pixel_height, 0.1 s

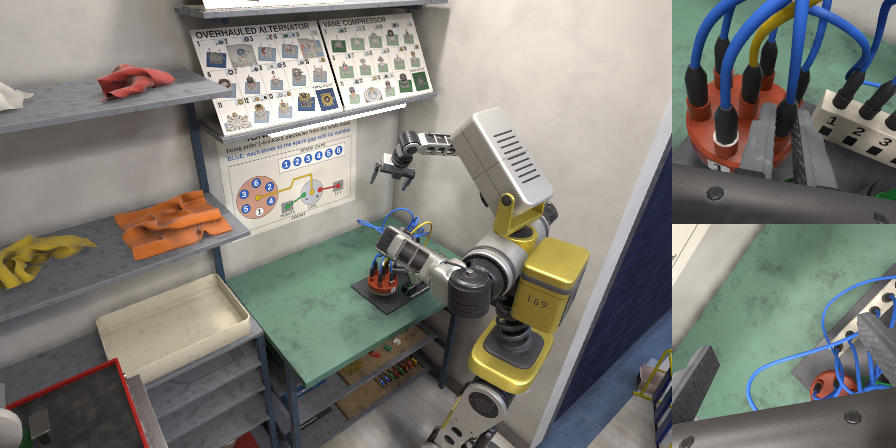R 184 657 1370, -23 88 41, 97 24 3, 110. L 213 926 1211, -70 41 58, 63 -1 77, 14. Base. Camera 1043, 0 52 86, 100 1 0

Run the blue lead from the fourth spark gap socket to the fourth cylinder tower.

R387183385500500500500 L395271107498500497486 B500500500
